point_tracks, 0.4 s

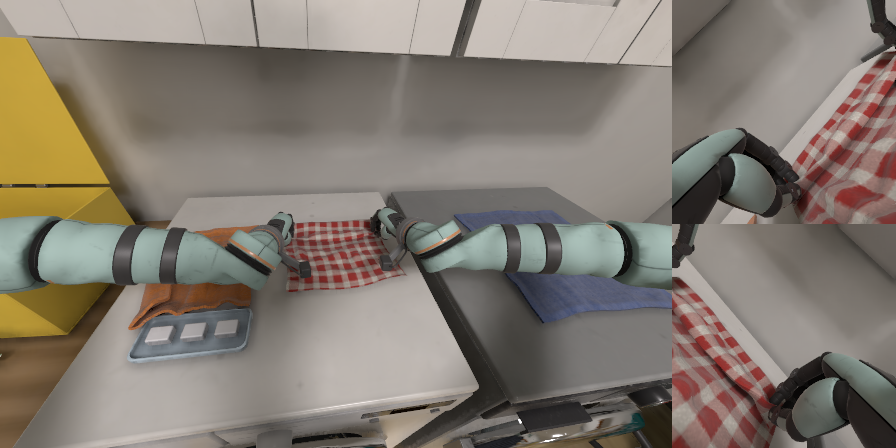R 100 20 550, -18 40 90, -25 -90 35, 0, tips 13 37 102, 18 48 104, 3 47 103. L -111 32 522, -2 39 92, -6 92 -39, 0, tips 13 -36 103, 18 -46 105, 3 -46 104. Base. Head -8 22. Camera 474, 4 -77 -63
0: (396.4, 209.0, 0.442)
1: (376.9, 234.8, 0.547)
2: (374.4, 227.4, 0.554)
3: (0.013, 0.037, 0.102)
4: (0.018, 0.048, 0.104)
5: (0.003, 0.047, 0.103)
10: (276.2, 214.8, 0.412)
11: (287.0, 240.7, 0.519)
12: (288.2, 232.6, 0.526)
13: (0.013, -0.036, 0.103)
14: (0.018, -0.046, 0.105)
15: (0.003, -0.046, 0.104)
base: (0.000, 0.000, 0.000)
head: (-0.139, 0.385)

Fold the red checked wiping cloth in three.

0: (396.7, 208.7, 0.441)
1: (377.1, 235.6, 0.544)
2: (374.5, 228.1, 0.552)
3: (0.013, 0.038, 0.101)
4: (0.017, 0.046, 0.103)
5: (0.003, 0.048, 0.104)
10: (276.3, 214.6, 0.411)
11: (286.8, 242.3, 0.516)
12: (288.4, 232.1, 0.526)
13: (0.013, -0.030, 0.104)
14: (0.018, -0.050, 0.105)
15: (0.003, -0.050, 0.105)
